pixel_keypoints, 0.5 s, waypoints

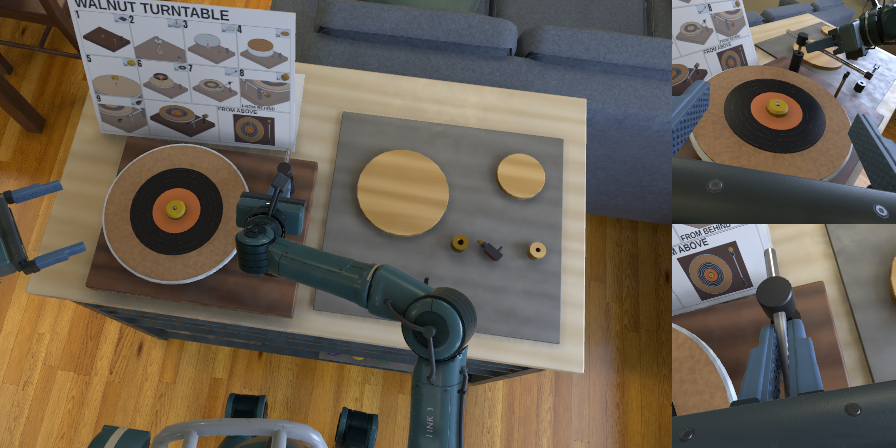R -100 -67 1074, 10 -51 85, 99 14 -4, 8. L -442 -11 951, 87 -34 37, 45 85 -28, 108. Base. Camera 1137, 0 -31 -95

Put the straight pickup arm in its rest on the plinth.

R433501522441451520452453520 L153527500
